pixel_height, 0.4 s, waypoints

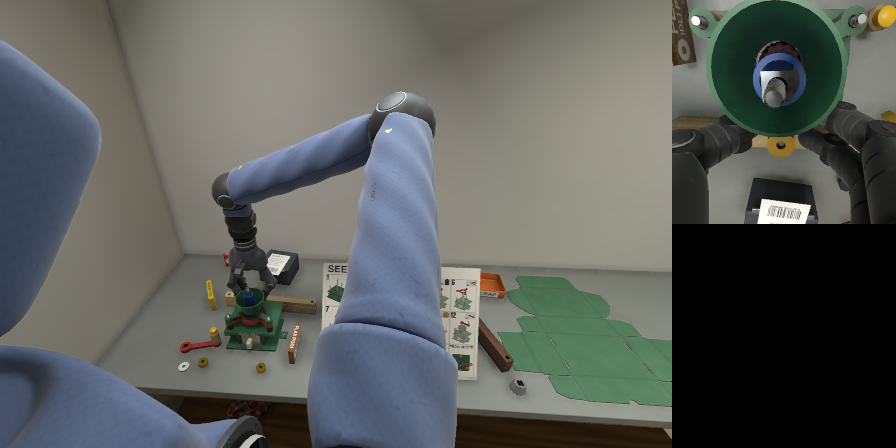R -252 673 717, 0 100 0, -99 0 14, 29, tips 0 -27 176, 15 25 178, -15 25 178. Base. Camera 798, 0 51 86, 100 1 0

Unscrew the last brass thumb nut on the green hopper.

R251288127500500500499t500500500i500500500m500501500 B500500500
